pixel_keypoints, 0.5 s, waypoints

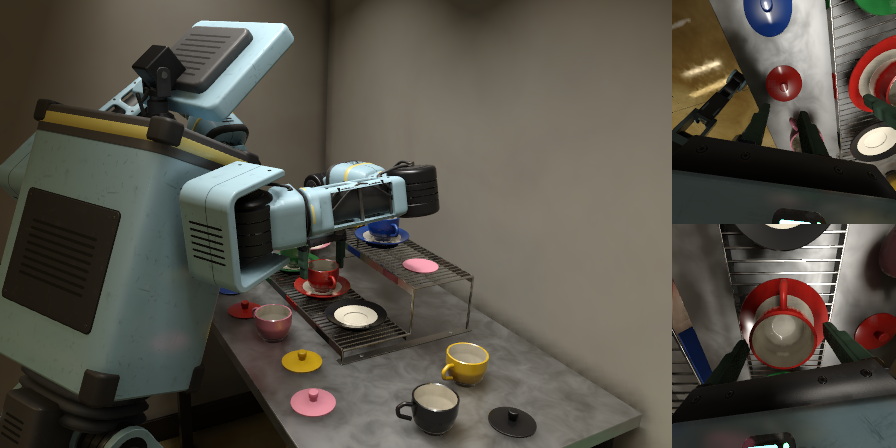R -34 109 1443, -2 95 32, -76 20 -62, 103. L -215 82 1364, -3 95 31, 100 4 -2, 40. Base. Camera 666, 3 -95 -32

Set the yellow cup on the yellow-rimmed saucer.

R495466466512531466475546468 L407478501 B500500500
